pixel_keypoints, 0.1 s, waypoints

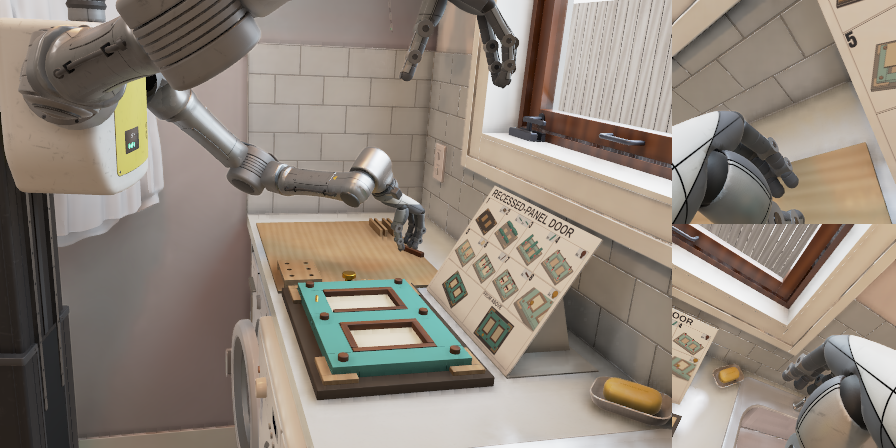R 155 -199 817, -5 96 28, 100 6 -3, 104, tips 9 -10 133, 25 112 135, 7 113 135, -11 113 131. L 177 49 1536, -1 95 31, -81 17 -56, 20, tips 16 -32 134, 25 -69 136, 6 -69 135, -12 -69 132. Base. Camera 560, 5 -96 -28

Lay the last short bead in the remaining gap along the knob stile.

R625136500569270499662278500 L576446560567514558580509559t500500500m500500500r500499500 B500500500
